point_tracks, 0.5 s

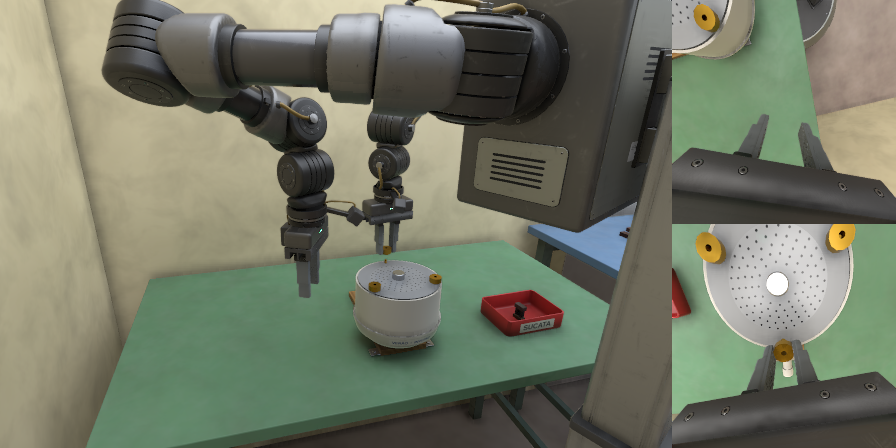R 120 57 976, 1 94 35, -92 14 -36, 24. L -49 110 749, 1 94 35, -24 34 -91, 42. Base. Camera 596, 0 -94 -35
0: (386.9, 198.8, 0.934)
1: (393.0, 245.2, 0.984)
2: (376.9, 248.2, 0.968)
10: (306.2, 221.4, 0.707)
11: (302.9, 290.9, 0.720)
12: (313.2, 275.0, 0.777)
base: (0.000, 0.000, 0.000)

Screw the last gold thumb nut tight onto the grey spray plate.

0: (387.0, 198.9, 0.936)
1: (388.6, 246.0, 0.981)
2: (381.3, 247.4, 0.974)
10: (303.2, 221.6, 0.704)
11: (301.8, 291.6, 0.716)
12: (308.6, 275.2, 0.774)
